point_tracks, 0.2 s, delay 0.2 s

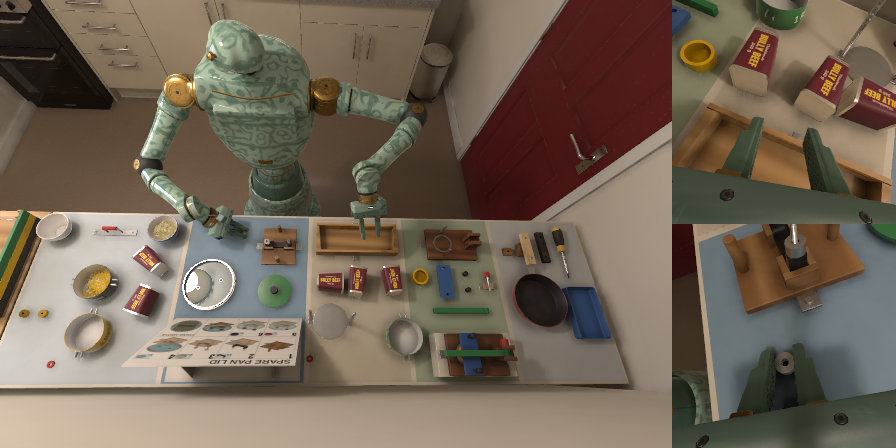R -346 34 1201, 67 40 63, -14 89 -43, 19. L 118 36 1096, 10 92 38, -98 17 -14, 40. Base. Camera 1139, 5 -42 -91
0: (214.0, 218.9, 1.126)
1: (244.2, 227.4, 1.209)
2: (241.5, 236.7, 1.193)
10: (367.1, 200.3, 1.051)
11: (361.0, 235.0, 1.091)
12: (377.9, 232.0, 1.100)
base: (0.000, 0.000, 0.000)

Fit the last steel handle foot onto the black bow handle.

0: (213.7, 216.8, 1.117)
1: (244.0, 226.0, 1.200)
2: (241.6, 234.3, 1.185)
10: (367.1, 200.4, 1.051)
11: (361.0, 235.0, 1.091)
12: (377.9, 232.0, 1.100)
